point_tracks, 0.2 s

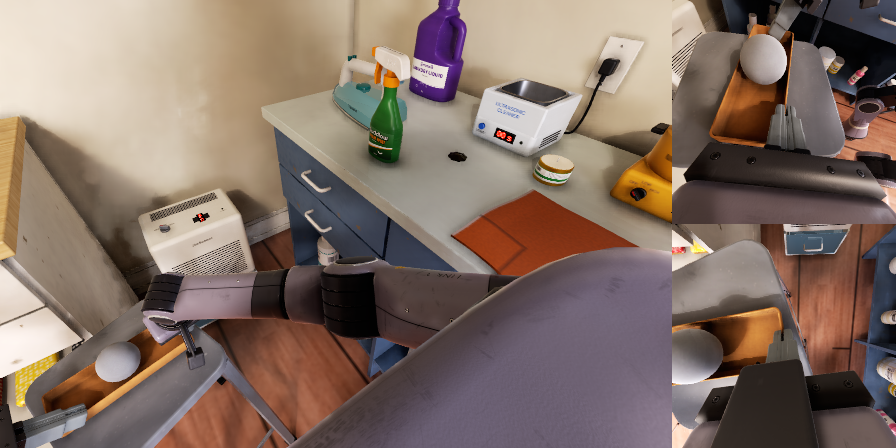R -308 208 637, -30 47 83, 70 -48 53, 2. L -423 314 510, 58 3 81, 71 46 -53, 2. Head -35 42. Camera 1260, 0 -74 -67
0: (176.1, 311.0, 0.538)
1: (178.0, 328.8, 0.632)
2: (188.4, 321.8, 0.643)
10: (-40.2, 459.0, 0.412)
11: (76.5, 421.7, 0.504)
12: (72.7, 410.9, 0.515)
head: (-0.611, 0.733)

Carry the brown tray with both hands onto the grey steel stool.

0: (176.8, 313.1, 0.541)
1: (179.4, 329.9, 0.636)
2: (188.8, 323.6, 0.646)
10: (-35.7, 460.0, 0.416)
11: (79.0, 422.3, 0.508)
12: (75.6, 412.6, 0.519)
